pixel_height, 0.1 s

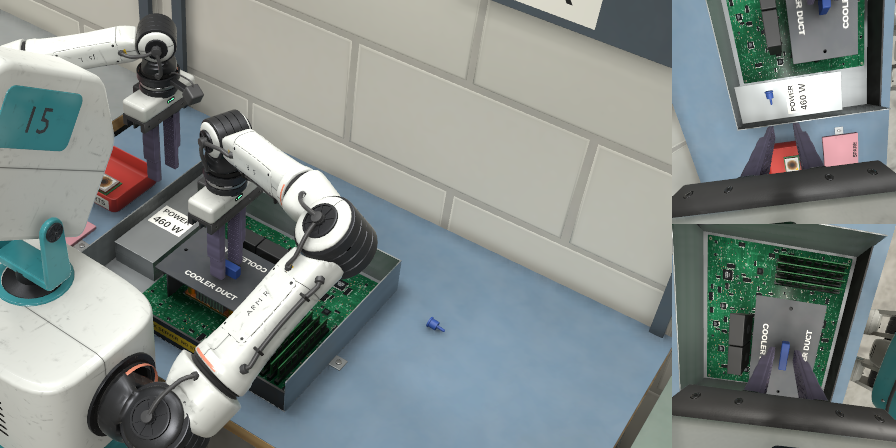R -95 1188 1232, 0 100 0, -56 0 -83, 34. L -220 1159 1434, 0 100 0, -56 0 -83, 34. Base. Camera 1265, 5 66 75, 100 -7 0

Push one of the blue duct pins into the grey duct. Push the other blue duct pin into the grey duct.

R234254097498500499497 L162166106500500500497 B500500500
